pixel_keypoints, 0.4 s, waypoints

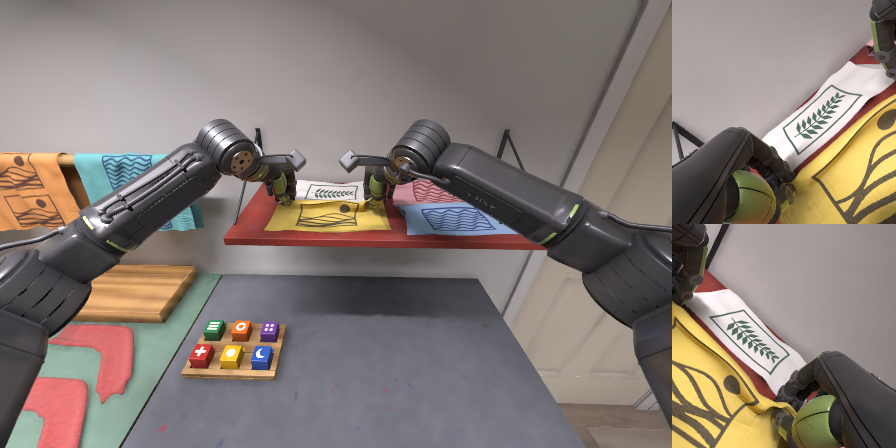R 81 -45 597, -5 70 71, -17 -71 69, 0, tips 16 44 122, 21 59 126, 4 58 125, -13 54 122, -28 56 110. L -111 -53 609, 7 69 72, -24 71 -66, 0, tips 17 -47 122, 21 -59 126, 4 -55 124, -13 -54 122, -28 -56 110. Base. Head 2 30. Camera 633, 0 -86 -50

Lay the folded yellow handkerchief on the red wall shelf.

R544398500538481479532456520t499476503i501514500m500515501r500517500l501516500 L438396500446477480455453519t499526503i500487500m500483502r501482500l500483500 B500500500
